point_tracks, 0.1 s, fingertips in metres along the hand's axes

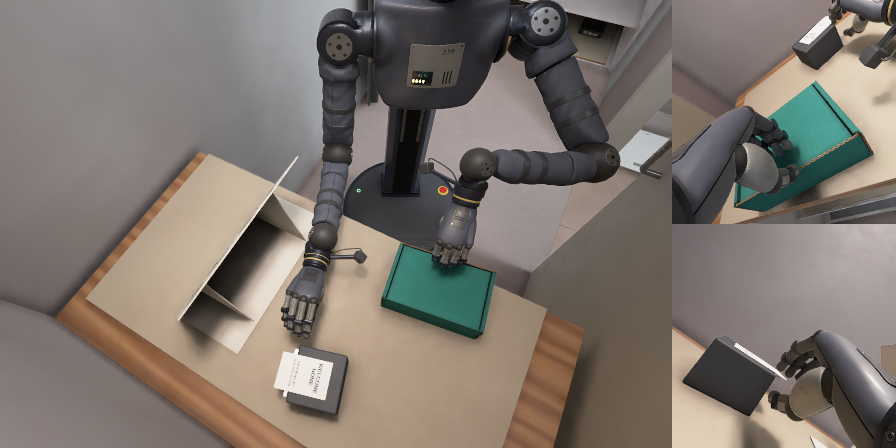R -67 238 867, -16 98 13, -18 10 -98, 27, tips 15 26 124, 21 68 125, 4 67 125, -12 69 122, -28 71 109. L 246 67 900, 0 60 80, 37 -75 56, 21, tips 15 -29 124, 21 -65 126, 4 -65 125, -12 -66 122, -28 -67 109. Base. Camera 1782, -7 -46 -89
0: (313.6, 276.7, 0.852)
1: (308.2, 323.7, 0.890)
2: (303.1, 331.3, 0.844)
3 thumb: (0.015, 0.026, 0.124)
4 index: (0.021, 0.068, 0.125)
5 middle: (0.004, 0.067, 0.125)
6 ring: (-0.012, 0.069, 0.122)
7 little: (-0.028, 0.071, 0.109)
10: (451.2, 220.6, 0.804)
11: (440.9, 244.6, 0.912)
12: (437.2, 258.1, 0.889)
13 thumb: (0.015, -0.029, 0.124)
14 index: (0.021, -0.065, 0.126)
15 middle: (0.004, -0.065, 0.125)
16 ring: (-0.012, -0.066, 0.122)
17 little: (-0.028, -0.067, 0.109)
base: (0.000, 0.000, 0.000)

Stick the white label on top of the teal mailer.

0: (308.1, 278.6, 0.858)
1: (300.7, 326.7, 0.889)
2: (294.9, 332.9, 0.843)
6 ring: (-0.013, 0.069, 0.122)
10: (451.1, 220.6, 0.805)
11: (440.8, 244.6, 0.912)
12: (437.1, 258.1, 0.889)
15 middle: (0.004, -0.065, 0.126)
